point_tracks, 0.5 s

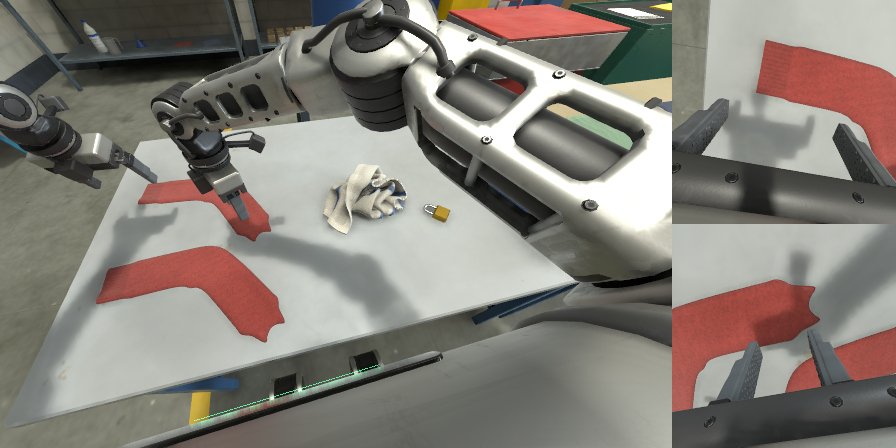R -218 -39 491, 0 59 81, 65 62 -45, 49. L -477 -98 501, -4 31 95, 99 -12 8, 110. Base. Head -14 54. Camera 453, 0 -59 -81
0: (211.6, 160.8, 0.395)
1: (229.0, 196.4, 0.507)
2: (243.1, 214.7, 0.476)
10: (62.0, 144.6, 0.387)
11: (152.6, 176.1, 0.506)
12: (90.5, 182.0, 0.496)
base: (0.000, 0.000, 0.000)
head: (-0.245, 0.942)

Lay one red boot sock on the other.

0: (225.4, 176.0, 0.430)
1: (238.4, 206.4, 0.542)
2: (253.0, 223.5, 0.511)
10: (89.0, 152.4, 0.435)
11: (153.9, 180.6, 0.552)
12: (122.1, 183.8, 0.546)
